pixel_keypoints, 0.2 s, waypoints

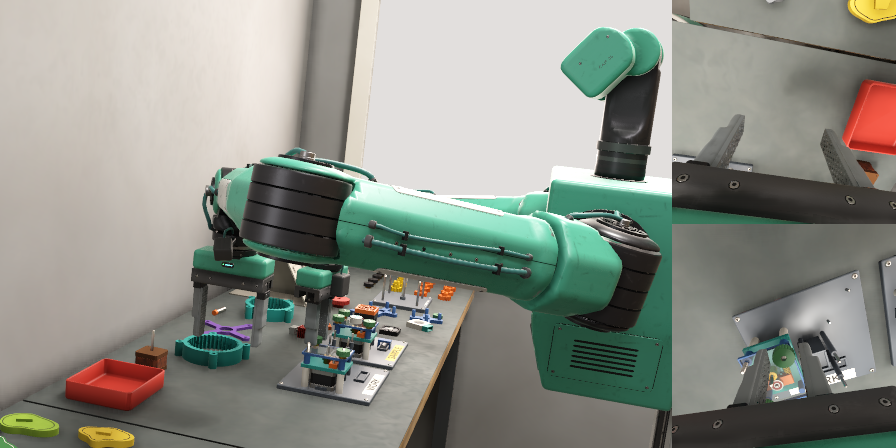R -34 190 1426, -10 98 16, 42 -10 90, 31. L -160 160 1231, -11 98 16, -96 -14 24, 80. Base. Camera 493, 10 -98 -15

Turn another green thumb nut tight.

R488556500473663498487652501 L399542500 B500500500
